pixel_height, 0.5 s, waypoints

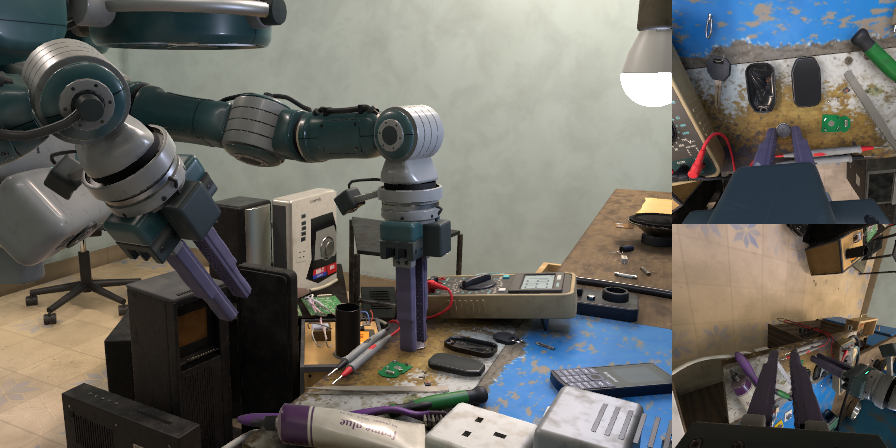R -96 186 537, 34 80 50, 41 -60 69, 14. L 87 278 666, 4 100 -3, -49 0 -87, 19. Camera 290, 0 22 98, 100 0 0

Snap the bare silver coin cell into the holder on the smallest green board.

R246293109529503482500 L412336011500500500493
